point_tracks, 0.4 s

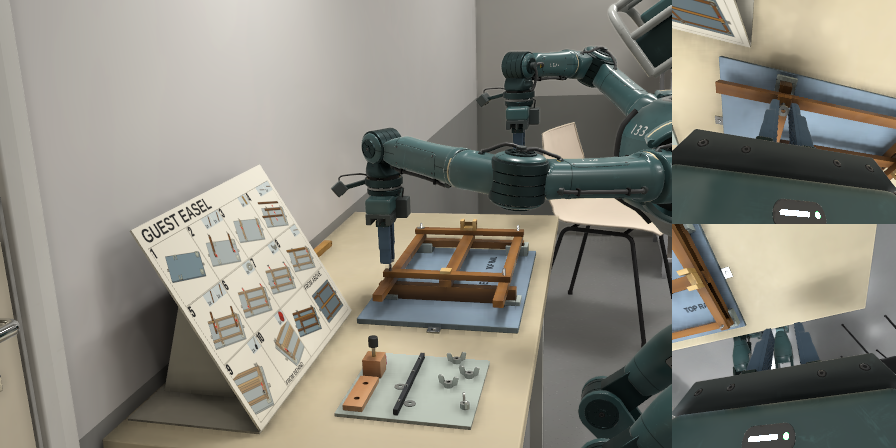R 421 -153 1839, 6 96 26, 30 -27 91, 30. L 97 59 1509, 6 96 26, 30 -26 92, 15. Base. Camera 1323, -6 -96 -26
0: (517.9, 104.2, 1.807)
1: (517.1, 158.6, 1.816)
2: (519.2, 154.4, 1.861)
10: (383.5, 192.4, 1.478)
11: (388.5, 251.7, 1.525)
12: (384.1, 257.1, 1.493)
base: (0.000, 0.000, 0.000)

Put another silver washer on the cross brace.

10: (383.6, 196.3, 1.480)
11: (387.6, 256.6, 1.520)
12: (385.1, 259.8, 1.501)
